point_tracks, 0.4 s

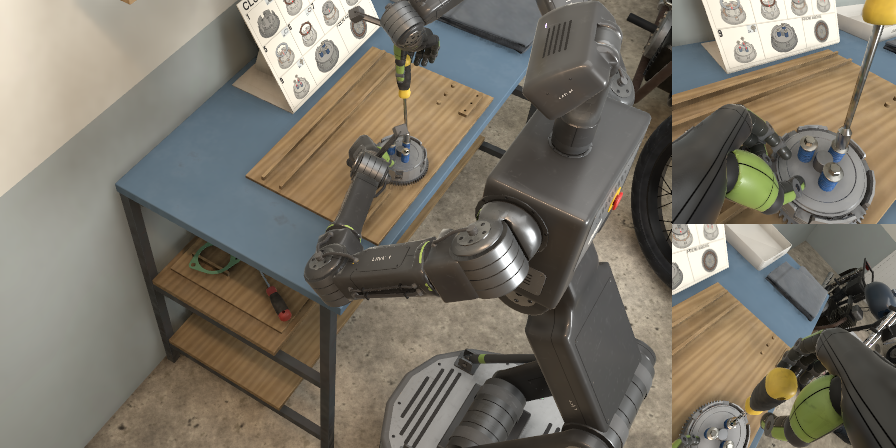R 150 -332 1763, -2 62 79, 42 -71 57, 47, tips 15 16 124, 21 78 126, 4 78 126, -12 78 121, -27 80 109. L 112 -150 1892, 50 17 85, 61 63 -49, 11, tips 19 -28 124, 17 -64 125, 7 -44 73, -10 -41 65, -21 -39 59. Base. Camera 1434, 1 -63 -78
0: (410.8, 20.8, 1.669)
1: (399.9, 76.2, 1.744)
2: (411.7, 57.1, 1.782)
3: (0.015, 0.016, 0.124)
4: (0.021, 0.078, 0.126)
5: (0.004, 0.078, 0.126)
6: (-0.012, 0.078, 0.121)
7: (-0.027, 0.080, 0.109)
10: (358.8, 143.8, 1.791)
11: (388.4, 161.0, 1.885)
12: (379.8, 153.0, 1.900)
13: (0.019, -0.028, 0.124)
14: (0.017, -0.064, 0.125)
15: (0.007, -0.044, 0.073)
16: (-0.010, -0.041, 0.065)
17: (-0.021, -0.039, 0.059)
base: (0.000, 0.000, 0.000)

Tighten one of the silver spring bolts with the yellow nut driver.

0: (406.3, 19.5, 1.673)
1: (395.5, 74.9, 1.748)
2: (407.4, 55.8, 1.786)
3: (0.015, 0.015, 0.124)
4: (0.021, 0.077, 0.125)
6: (-0.012, 0.079, 0.121)
7: (-0.027, 0.081, 0.109)
10: (358.8, 147.0, 1.797)
11: (388.4, 165.1, 1.891)
12: (379.2, 156.8, 1.907)
13: (0.016, -0.027, 0.124)
14: (0.016, -0.066, 0.125)
15: (0.007, -0.044, 0.072)
16: (-0.010, -0.041, 0.064)
17: (-0.021, -0.039, 0.058)
